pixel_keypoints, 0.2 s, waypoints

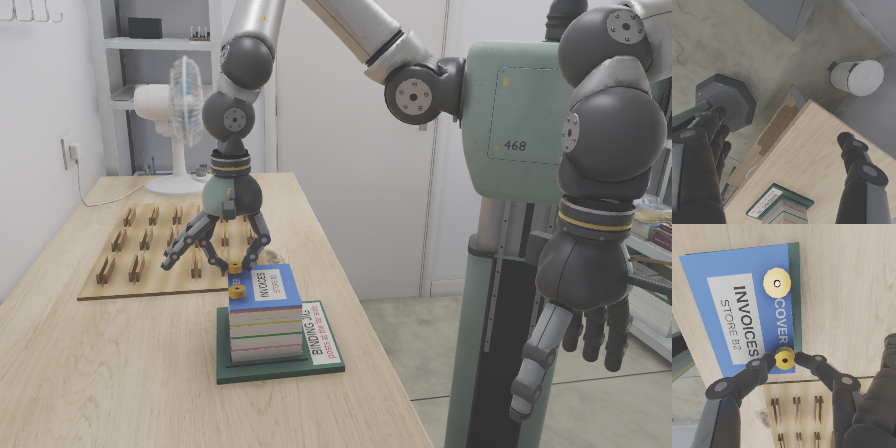R -162 61 857, -2 94 35, -98 5 -19, 19, tips 0 -18 145, 23 104 128, 0 19 146, -23 104 128. L 220 145 519, -4 94 33, -74 19 -64, 126, tips 0 73 145, 23 -71 147, 0 -71 147, -23 -71 147. Base. Camera 485, 3 -94 -34

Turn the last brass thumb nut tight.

R396448500406555494391553504t500511496i500500500m500488496r500499501 L746552500685764503753682497t500500500i500500500m500501500r500500500 B500500500
